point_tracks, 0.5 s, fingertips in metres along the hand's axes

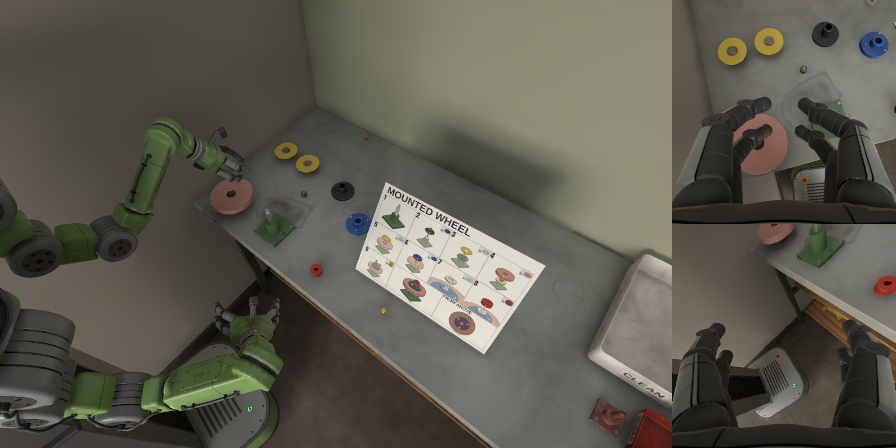R -224 220 937, -30 -20 93, 95 0 31, 126, tips 18 -74 147, 18 74 147, -18 74 147, -18 -74 147. L -298 -173 1136, 52 18 83, 54 69 -48, 29, tips 18 23 147, 18 -22 147, -18 -22 147, -18 22 147. Base. Camera 1017, -8 -56 -82
0: (251.1, 332.6, 0.825)
1: (216.5, 312.1, 0.914)
2: (275.5, 307.8, 0.960)
3 thumb: (0.018, -0.074, 0.147)
4 index: (0.018, 0.074, 0.147)
5 middle: (-0.018, 0.074, 0.147)
6 ring: (-0.018, -0.074, 0.147)
10: (206.4, 153.7, 1.036)
11: (241.5, 171.6, 1.124)
12: (234.9, 161.9, 1.148)
13 thumb: (0.018, 0.023, 0.147)
14 index: (0.018, -0.022, 0.147)
15 middle: (-0.018, -0.022, 0.147)
16 ring: (-0.018, 0.022, 0.147)
base: (0.000, 0.000, 0.000)

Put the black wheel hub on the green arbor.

0: (249.9, 333.2, 0.824)
1: (215.4, 312.6, 0.913)
2: (274.6, 308.4, 0.958)
10: (205.3, 153.9, 1.034)
11: (240.6, 171.9, 1.122)
12: (233.9, 161.9, 1.146)
14 index: (0.018, -0.023, 0.147)
15 middle: (-0.018, -0.023, 0.147)
16 ring: (-0.018, 0.023, 0.147)
base: (0.039, -0.002, 0.027)
